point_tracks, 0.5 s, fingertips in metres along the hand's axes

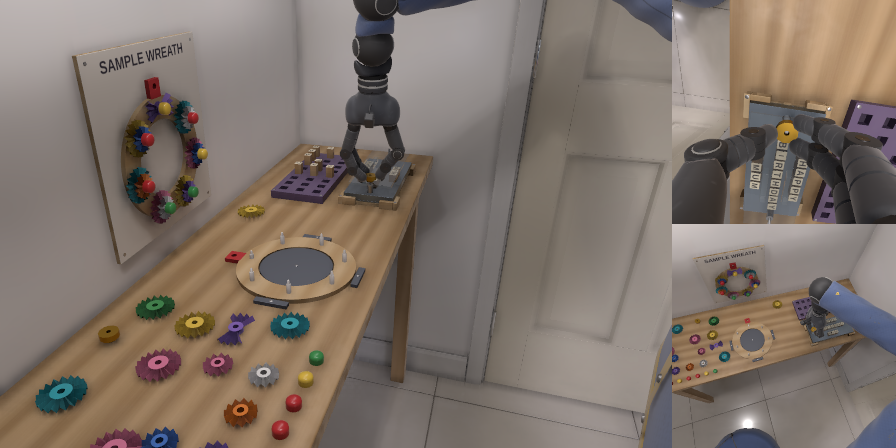R 78 -116 1133, 3 85 52, -98 -8 19, 15, tips 0 -19 176, 15 20 178, -15 18 178. Base. Camera 478, 0 -89 -45
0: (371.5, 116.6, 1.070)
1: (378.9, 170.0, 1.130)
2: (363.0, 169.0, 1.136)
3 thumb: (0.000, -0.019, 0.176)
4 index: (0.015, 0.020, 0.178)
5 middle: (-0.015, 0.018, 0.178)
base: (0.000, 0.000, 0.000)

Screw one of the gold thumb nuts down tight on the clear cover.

0: (367.4, 116.7, 1.074)
1: (373.4, 171.7, 1.124)
2: (368.1, 169.0, 1.139)
3 thumb: (0.000, -0.011, 0.174)
4 index: (0.015, 0.011, 0.175)
5 middle: (-0.015, 0.011, 0.176)
